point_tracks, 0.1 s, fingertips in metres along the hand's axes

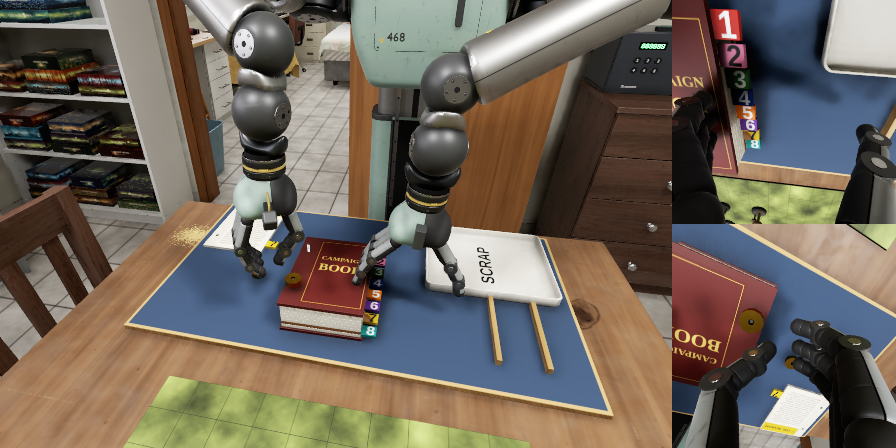R -108 54 635, -5 86 50, -96 11 -27, 15, tips 0 -17 145, 23 16 147, 0 16 146, -23 16 147. L 117 92 655, -8 83 55, 97 19 -14, 126, tips 0 84 140, 23 -77 144, 0 -78 144, -23 -80 144. Base. Camera 506, -1 -84 -54
0: (264.4, 188.6, 0.575)
1: (278.4, 255.1, 0.640)
2: (256.5, 257.9, 0.631)
3 thumb: (0.000, -0.017, 0.145)
4 index: (0.023, 0.016, 0.147)
5 middle: (0.000, 0.016, 0.146)
6 ring: (-0.023, 0.016, 0.147)
10: (420.4, 217.7, 0.589)
11: (450.9, 288.0, 0.645)
12: (362.7, 269.6, 0.666)
13 thumb: (0.000, 0.084, 0.140)
14 index: (0.023, -0.077, 0.144)
15 middle: (0.000, -0.078, 0.144)
16 ring: (-0.023, -0.080, 0.144)
base: (0.000, 0.000, 0.000)

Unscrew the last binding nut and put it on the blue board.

0: (264.6, 189.2, 0.575)
1: (280.6, 255.4, 0.641)
2: (254.7, 258.4, 0.630)
3 thumb: (0.000, -0.021, 0.145)
4 index: (0.023, 0.020, 0.147)
5 middle: (0.000, 0.020, 0.147)
6 ring: (-0.023, 0.020, 0.147)
10: (418.7, 219.0, 0.592)
11: (451.3, 288.4, 0.646)
12: (363.0, 271.6, 0.669)
14 index: (0.023, -0.075, 0.145)
15 middle: (0.000, -0.080, 0.143)
16 ring: (-0.023, -0.083, 0.142)
